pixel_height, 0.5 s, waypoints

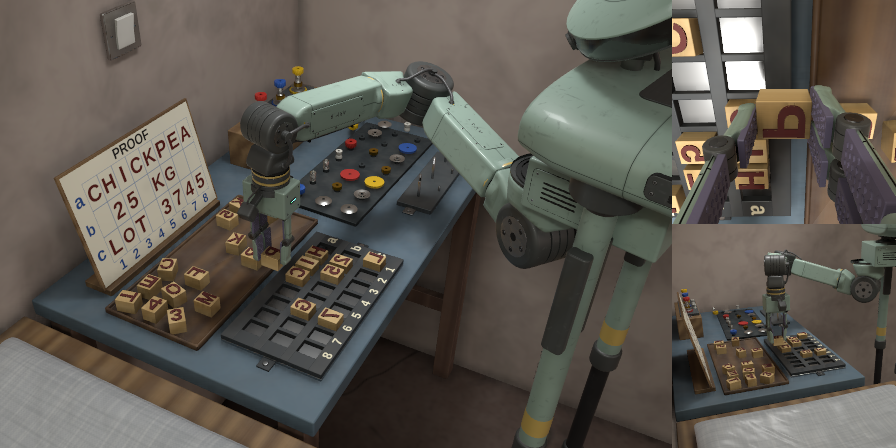R -97 766 995, 0 100 0, -88 0 48, 35. Base. Camera 852, 1 58 82, 100 -2 0

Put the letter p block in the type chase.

R276280063500498500493 B500500500
